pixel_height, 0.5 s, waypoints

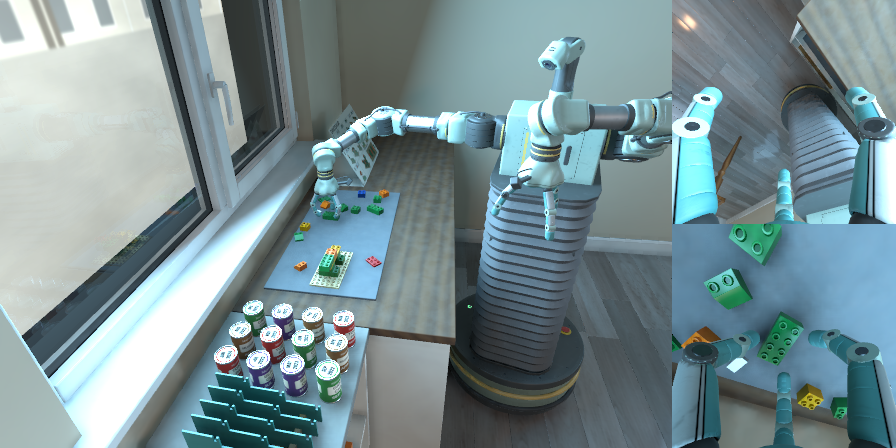R -82 798 1429, 1 100 0, -32 0 -95, 64, tips 0 -40 146, 34 20 147, -35 20 147. L 431 522 854, 0 100 0, -89 0 45, 142, tips 0 82 147, 71 -41 147, -71 -41 147. Base. Camera 841, -4 51 86, 100 7 0

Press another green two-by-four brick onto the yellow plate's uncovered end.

R328214030500500500501t500500500i500500500m500500500 L532215320500500500500 B500500500
